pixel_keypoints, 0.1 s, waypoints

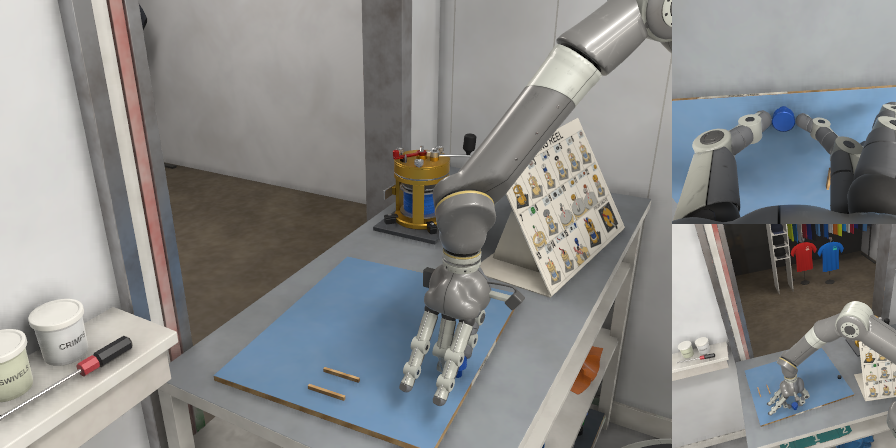R 206 225 1108, 4 91 41, -58 36 -73, 33, tips 0 -30 176, 30 123 158, 0 27 178, -30 120 161. Base. Camera 1522, -4 -91 -41

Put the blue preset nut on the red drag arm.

R622606500623689494615704507t500505500i500501499m500494500r500505495 B500500500
